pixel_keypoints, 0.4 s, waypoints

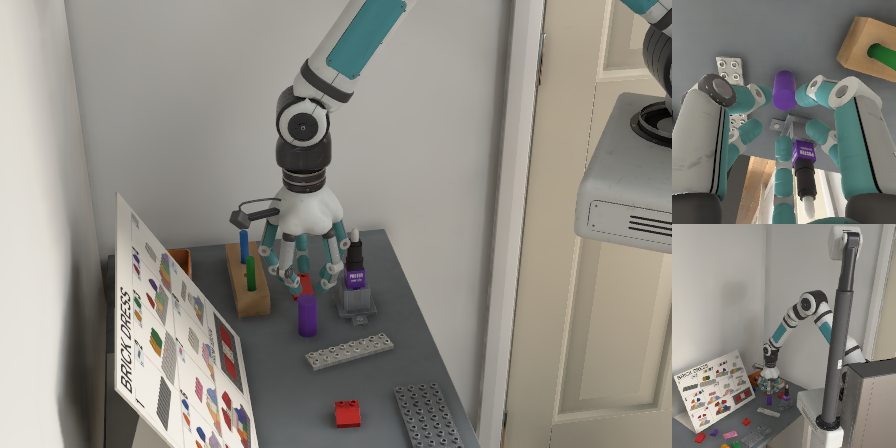R -43 74 1499, 0 87 49, 45 -44 78, 44, tips 0 -30 146, 28 -9 147, 17 24 146, -18 24 146, -29 -9 147. Base. Camera 1669, 0 -87 -50

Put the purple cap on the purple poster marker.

R469510516460633515482598517t500500500i500500500m500500500r500500500l501500500 B500500500
